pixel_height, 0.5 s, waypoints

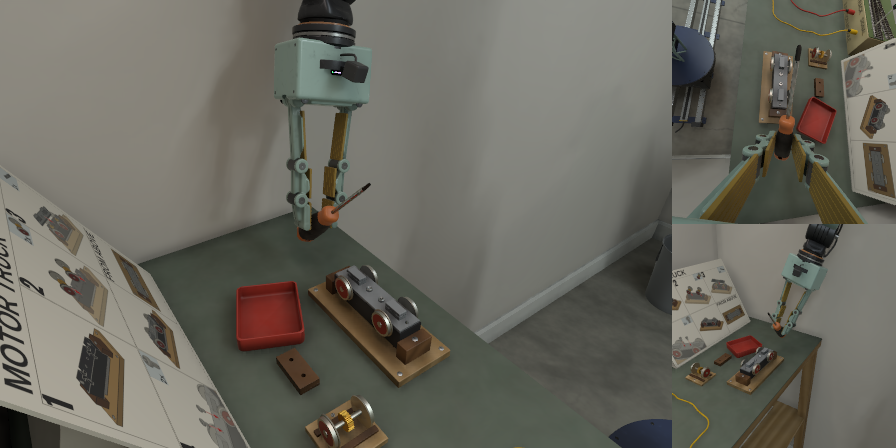R -29 366 609, -5 94 -34, -86 -21 -46, 32. Camera 477, 0 54 84, 100 0 0

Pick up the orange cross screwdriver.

R335209106521552462468
